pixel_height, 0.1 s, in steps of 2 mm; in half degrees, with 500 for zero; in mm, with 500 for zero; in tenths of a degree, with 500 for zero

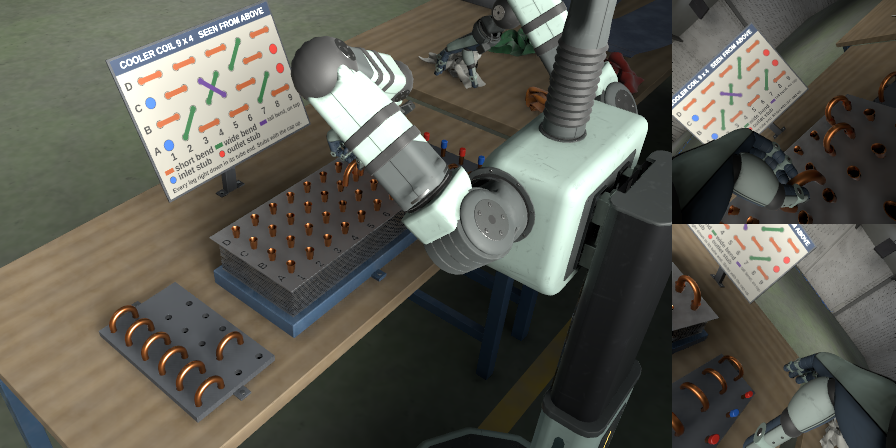R 276 722 1435, -1 100 0, -76 0 65, 81, tips 13 -10 103, 18 89 104, 3 90 105, -11 90 102. L 29 758 1148, 11 98 14, 75 1 -66, 7, tips 11 -14 106, 17 -33 96, 4 -34 93, -8 -27 57. Base. Camera 1838, 0 63 78, 100 0 0

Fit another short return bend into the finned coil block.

R455076558500500500500 L362155535500500500493t500493499i500502499m500503498r500500500 B500500500
